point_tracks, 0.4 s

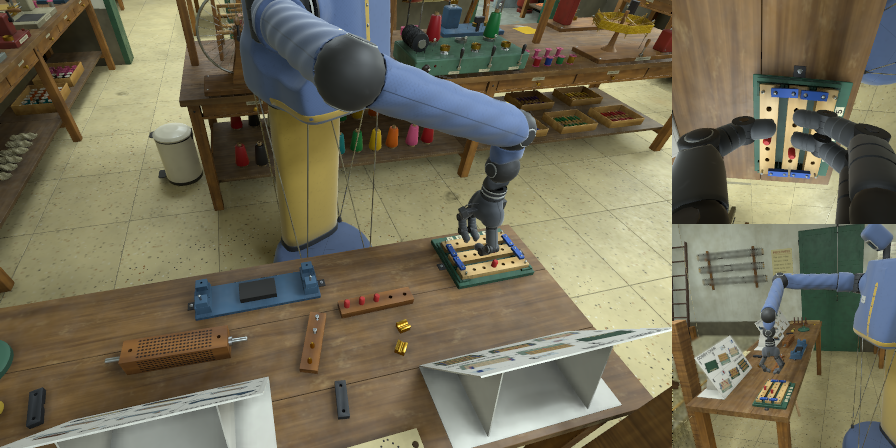R 394 58 1071, -1 74 68, -25 -66 71, 18, tips 0 -21 159, 15 19 160, -15 20 160. Base. Camera 880, 2 -73 -68
0: (484.6, 211.4, 0.990)
1: (476.5, 247.8, 1.058)
2: (469.6, 238.6, 1.085)
3: (0.000, -0.021, 0.159)
4: (0.015, 0.019, 0.160)
5: (-0.015, 0.020, 0.160)
base: (0.000, 0.000, 0.000)

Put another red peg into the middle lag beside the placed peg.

0: (453.9, 221.5, 0.953)
1: (447.1, 258.4, 1.022)
2: (440.8, 248.6, 1.048)
4: (0.015, 0.020, 0.160)
5: (-0.015, 0.019, 0.160)
